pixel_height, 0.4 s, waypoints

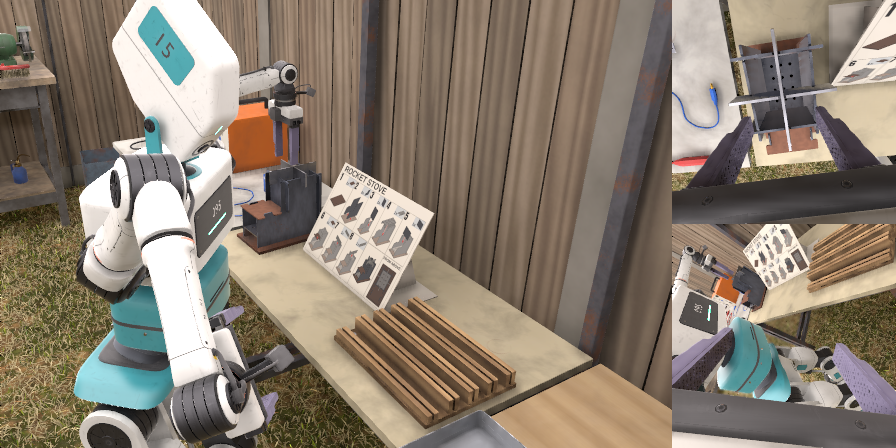R -114 604 788, 7 42 91, 39 83 -41, 128. L -140 695 1900, 1 100 0, 57 0 -82, 79. Base. Camera 951, 1 44 90, 100 -2 0

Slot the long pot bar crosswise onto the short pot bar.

R251355347 L268146282500500500501 B500500500
